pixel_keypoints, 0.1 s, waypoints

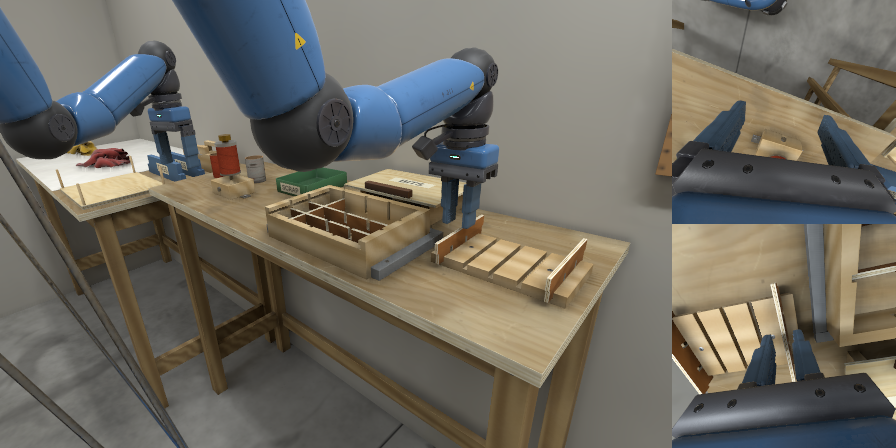R 208 -11 647, 6 92 38, -70 -24 68, 25. L -377 -153 922, 6 92 38, -83 -17 54, 94. Base. Camera 1172, -6 -92 -38

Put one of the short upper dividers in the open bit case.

R626392506633501506609492505 L332327500 B500500500
